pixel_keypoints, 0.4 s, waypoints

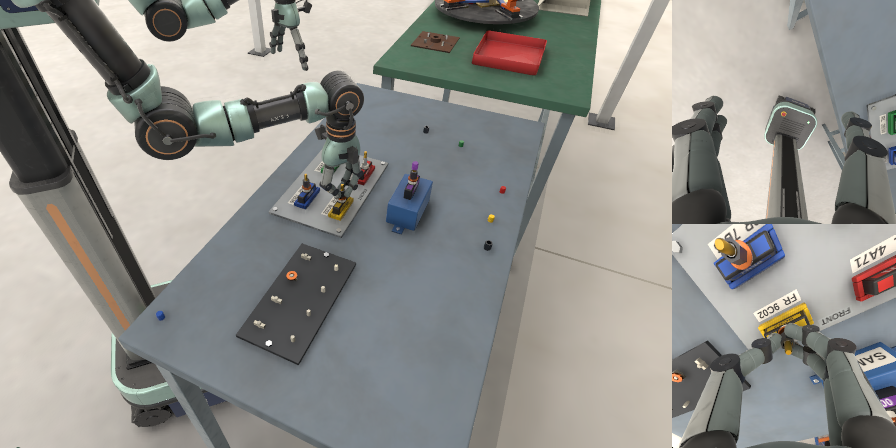R 10 -75 967, 0 71 70, 77 -45 46, 3, tips 0 -10 145, 12 9 146, -12 10 146. L -132 -482 1227, 1 71 70, 61 55 -56, 126, tips 0 75 145, 12 -74 147, -12 -74 147. Base. Camera 1512, 0 -71 -70

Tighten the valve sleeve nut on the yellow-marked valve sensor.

R503382501500447509506449495t500509496i500495497m500492496 L450183500468262500440237500 B500500500
